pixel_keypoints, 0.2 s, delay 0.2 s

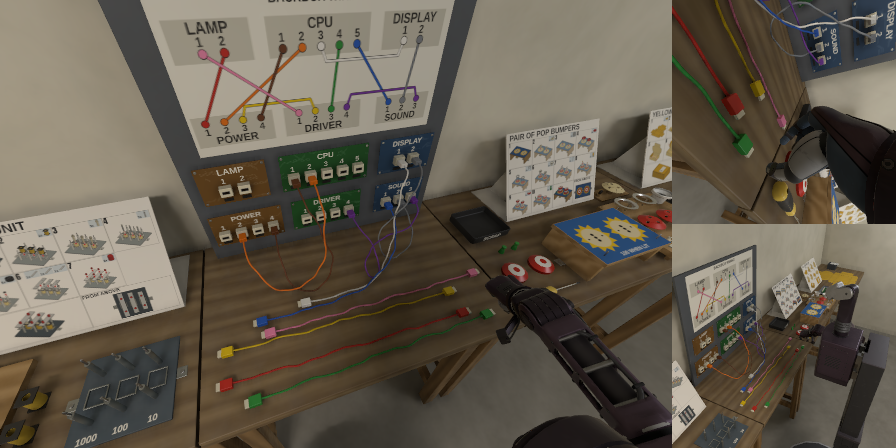R 404 190 671, 46 52 73, -33 -66 68, 18, tips 13 18 105, 13 61 105, 5 37 63, -8 34 55, -18 32 50. Base. Head -18 43. Camera 1525, 0 -73 -68

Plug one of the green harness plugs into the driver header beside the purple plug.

R641611535658635523646613528t500500500i500501500m500499500l500500500 B500500500
